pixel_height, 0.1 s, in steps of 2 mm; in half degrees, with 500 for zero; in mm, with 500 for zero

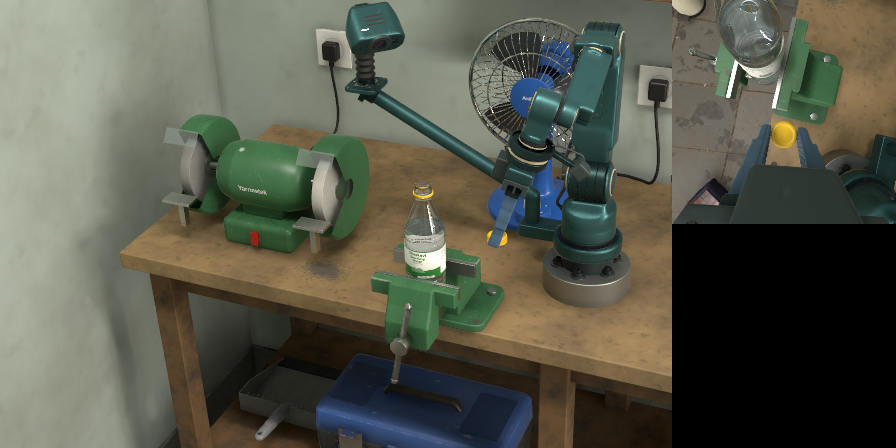R 192 910 1517, -29 95 9, 32 1 95, 31. Camera 1888, -3 50 87, 100 7 0

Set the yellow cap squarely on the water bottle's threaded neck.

R482202515502454502491
